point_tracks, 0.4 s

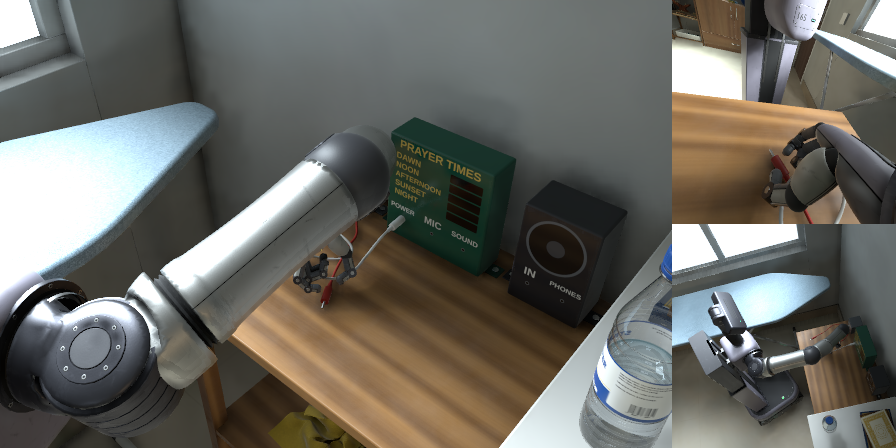R -8 96 968, 28 94 19, -94 31 -13, 13, tips 14 21 90, 14 58 92, 5 37 62, -8 34 55. Base. Camera 1473, -1 -78 -63
0: (306.0, 210.8, 0.944)
1: (340.0, 284.6, 0.970)
2: (318.6, 291.8, 0.965)
3: (0.014, 0.021, 0.090)
4: (0.014, 0.058, 0.092)
5: (0.005, 0.037, 0.062)
6: (-0.008, 0.034, 0.055)
base: (0.000, 0.000, 0.000)

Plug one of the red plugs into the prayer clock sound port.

0: (306.0, 221.6, 0.960)
1: (339.6, 293.8, 0.986)
2: (318.4, 301.0, 0.981)
4: (0.014, 0.058, 0.091)
